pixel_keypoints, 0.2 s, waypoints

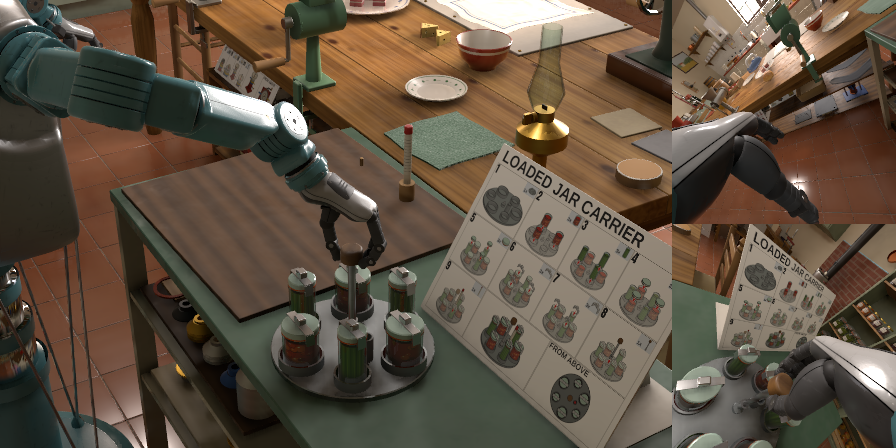R 23 45 1582, 1 85 52, 96 15 -26, 26, tips 15 26 124, 24 67 125, 6 67 125. L -538 -320 2268, 1 85 52, -55 44 -71, 96, tips 15 12 123, 21 -106 124, 4 -106 125. Base. Camera 1036, -1 -85 -52

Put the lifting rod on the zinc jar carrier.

R514444502505546500524551503t502519495i498490497m500492497 L240194500
